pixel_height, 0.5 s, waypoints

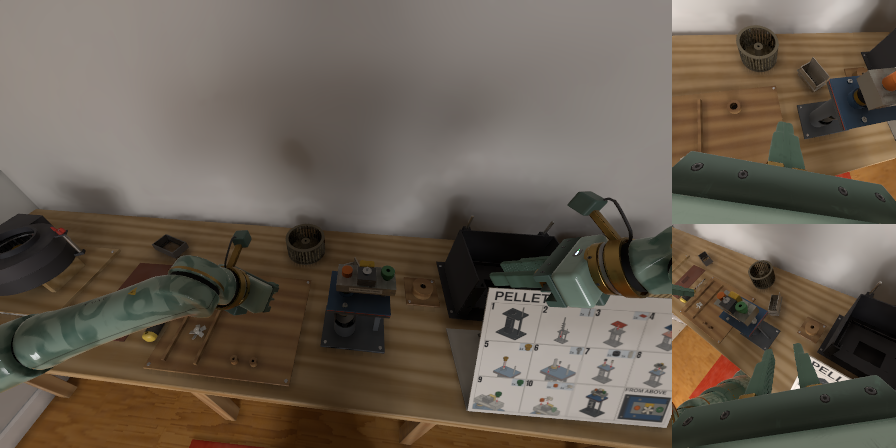R 284 349 261, -40 76 51, 79 0 62, 27. L -139 473 315, 29 80 53, 88 -1 -47, 0. Base. Camera 698, 0 67 74, 100 0 0

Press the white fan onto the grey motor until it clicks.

R504272349500500500500 L201320130496432501500 B500500500
